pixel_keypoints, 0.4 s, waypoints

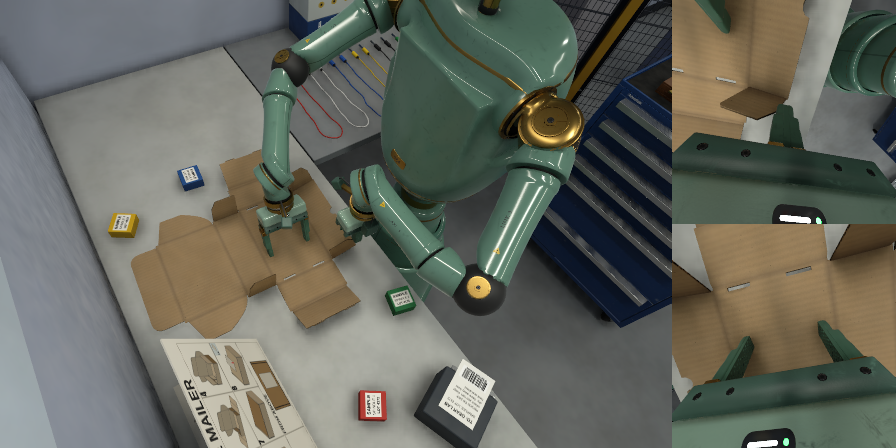R -121 49 1059, 8 76 64, -86 37 -34, 90. L 52 31 1026, -8 52 85, 87 -38 32, 0. Base. Camera 945, 10 -53 -84

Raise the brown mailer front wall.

R445475507473516508431543506 L505483461504522465496528464 B500500500
